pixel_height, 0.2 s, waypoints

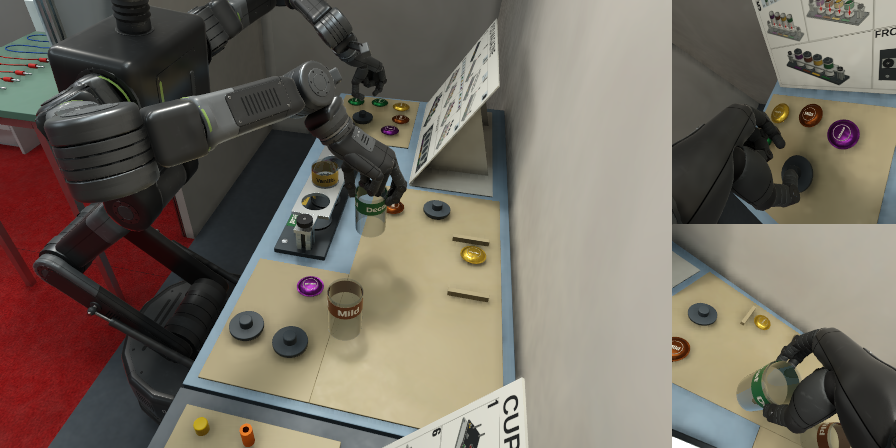R 60 503 674, 2 100 7, 97 0 -24, 49, tips 16 15 125, 24 78 125, 7 79 125, -10 43 56, -22 42 51. L 86 576 1208, 0 100 -1, -82 -1 -58, 17, tips 16 -24 114, 17 -68 115, 6 -44 72, -10 -40 65, -21 -39 58. Base. Camera 660, 0 65 76, 100 0 0

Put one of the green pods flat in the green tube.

R347177164502500501485t505545484i497476495m499477493r500500500l501500500 L371092076501493500505t500504498i500496495m500500501r500500501l500500500 B500500500
